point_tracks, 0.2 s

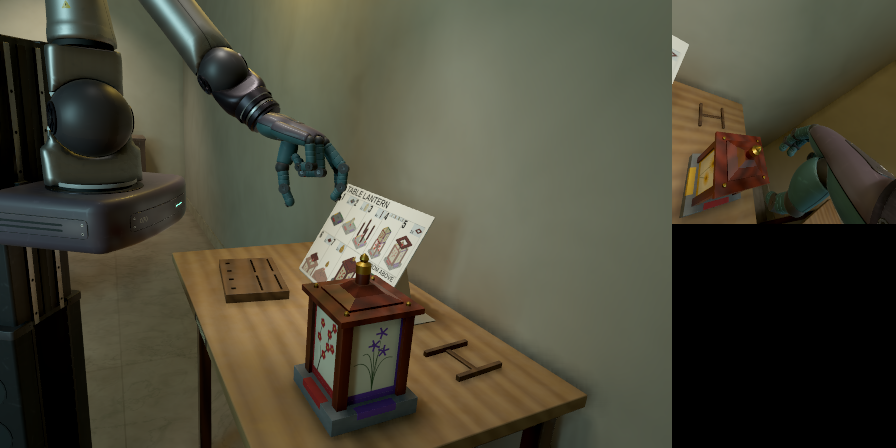R -37 -45 709, 13 99 7, 97 -11 -21, 60, tips 15 9 124, 24 84 125, 6 85 125, -10 41 66, -21 39 60. Base. Camera 1294, 7 -96 -26
0: (301.3, 117.9, 0.701)
1: (287.2, 197.4, 0.718)
2: (336.1, 191.1, 0.701)
3: (0.015, 0.009, 0.124)
4: (0.024, 0.084, 0.125)
5: (0.006, 0.085, 0.125)
6: (-0.010, 0.041, 0.066)
7: (-0.021, 0.039, 0.060)
base: (0.000, 0.000, 0.000)

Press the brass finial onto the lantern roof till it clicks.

done
